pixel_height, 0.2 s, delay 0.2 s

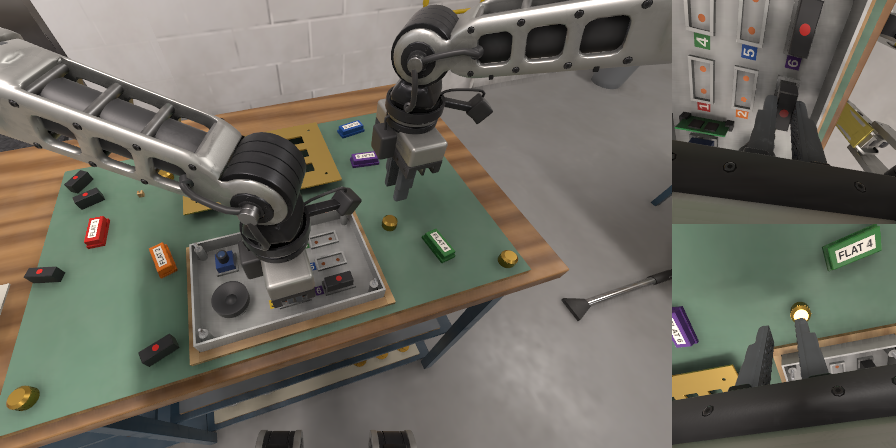R 95 361 344, 0 100 0, 30 0 -95, 23. L -60 399 189, 0 100 0, 30 0 -95, 15. Base. Head 0 53. Camera 450, 0 80 60, 100 0 0

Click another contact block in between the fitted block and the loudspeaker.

R396185089 L291289042500501500485 B500500500
